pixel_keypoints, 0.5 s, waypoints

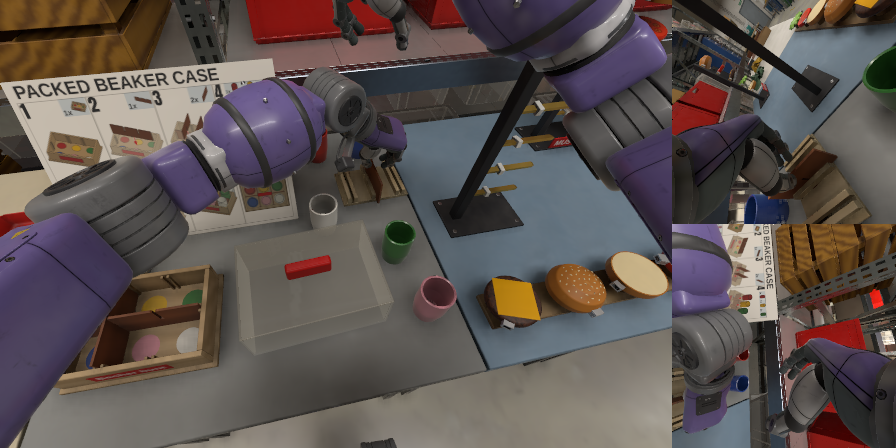R 59 -269 413, 38 19 91, -78 -46 42, 63, tips 15 8 124, 24 86 126, 6 85 125, -10 40 66. L 84 -129 597, -9 24 97, -97 18 -13, 18, tips 15 -30 125, 23 -63 125, 6 -64 125, -10 -40 66. Base. Head -10 54. Camera 498, 0 -59 -81

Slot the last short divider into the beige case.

R511113500566227498516211502t500501500i500500500m500500500r500500500 L553376541531421534544418532t500494500i500503500m500504500r500500500
